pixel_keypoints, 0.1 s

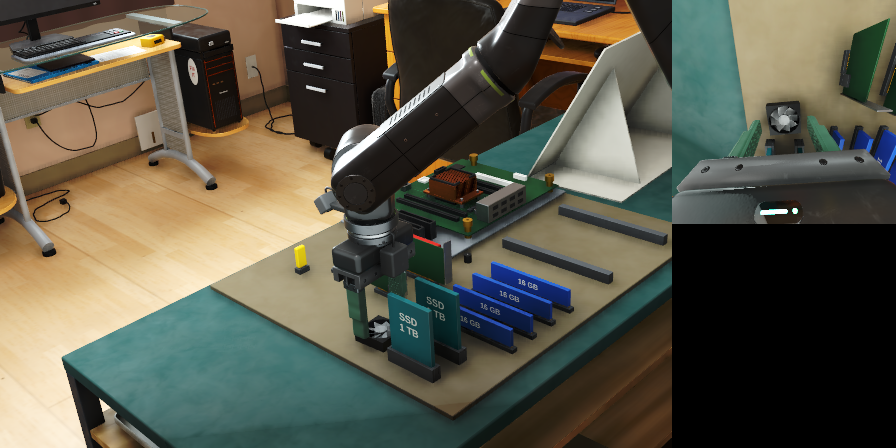R 59 122 1187, 10 90 43, 68 -38 63, 66. Base. Camera 670, -10 -90 -43

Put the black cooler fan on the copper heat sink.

R536525503 B500500500
